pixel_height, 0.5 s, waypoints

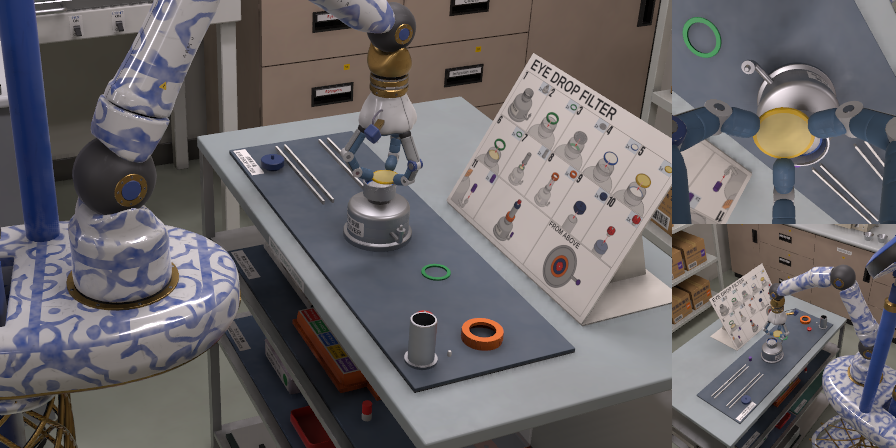R 99 814 1603, 1 100 0, -68 1 74, 40, tips 0 -28 133, 24 14 133, -24 14 133. Base. Camera 949, 1 49 87, 100 -2 0

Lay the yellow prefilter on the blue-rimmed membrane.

R380161145501501501485t500506497i492496496m508495495 B500500500
